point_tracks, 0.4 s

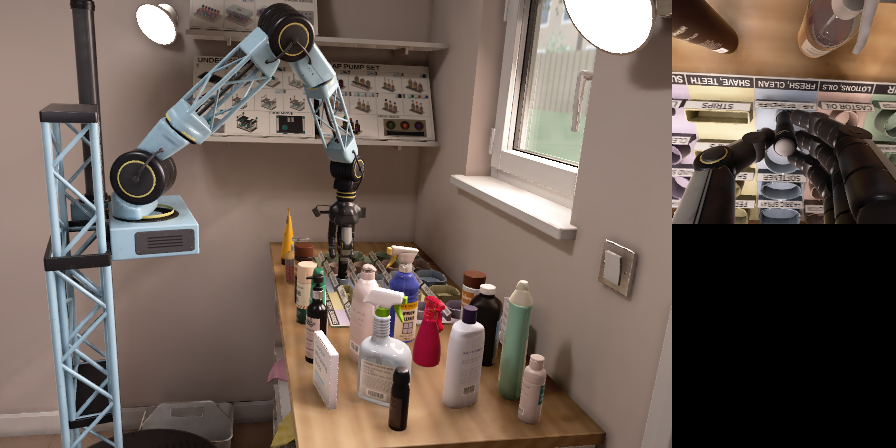R 22 95 1732, -5 96 26, -15 -26 95, 25, tips 0 -24 176, 30 17 176, 0 24 179, -30 17 176. Camera 644, 4 -97 -25
0: (343.9, 216.3, 1.700)
1: (343.2, 255.3, 1.710)
2: (340.8, 250.9, 1.753)
3: (0.000, -0.024, 0.176)
4: (0.030, 0.017, 0.176)
5: (0.000, 0.024, 0.179)
6: (-0.030, 0.017, 0.176)

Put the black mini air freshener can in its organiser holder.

0: (343.9, 216.1, 1.700)
1: (343.2, 255.3, 1.710)
2: (340.8, 250.6, 1.754)
3: (0.000, -0.025, 0.176)
4: (0.030, 0.017, 0.177)
5: (0.000, 0.025, 0.179)
6: (-0.030, 0.017, 0.177)
